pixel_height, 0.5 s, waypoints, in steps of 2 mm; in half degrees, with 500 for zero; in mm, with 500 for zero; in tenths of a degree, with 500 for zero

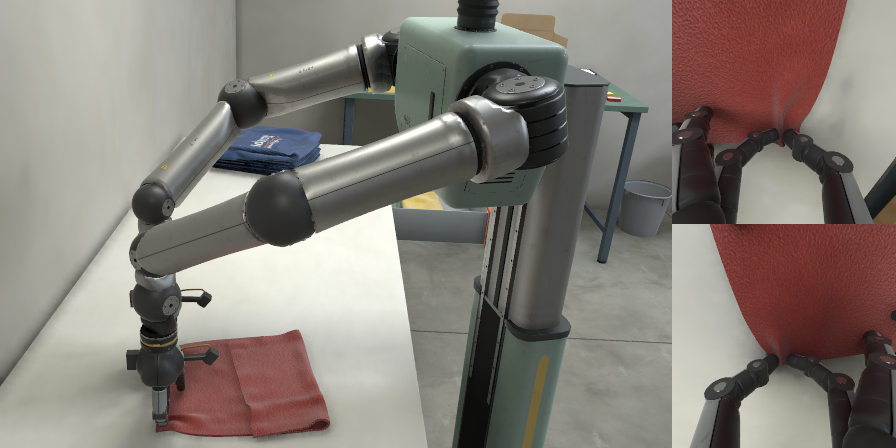R -304 807 1153, 0 100 0, 10 0 -99, 6, tips 0 -14 143, 23 90 139, 0 10 143, -23 95 136. L -261 806 954, -1 100 -1, 12 -1 -99, 2, tips 0 7 144, 23 -84 142, 0 -12 146, -23 -88 140. Base. Camera 1625, 2 41 91, 100 -5 0

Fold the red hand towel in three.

R164347408500500500555t500475502i500513490m500529504r500505495 L162416408500500500498t500476486i500506503m500536477r500507504 B500500500
